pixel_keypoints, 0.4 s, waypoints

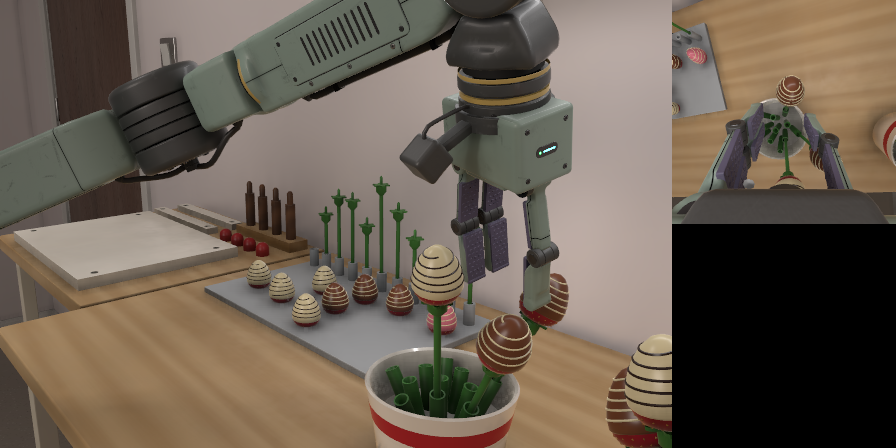R 143 38 535, 15 87 48, 47 36 -81, 50. Base. Camera 358, -1 -97 -24

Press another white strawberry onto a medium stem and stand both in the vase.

R508389713515525691560560718 B500500500
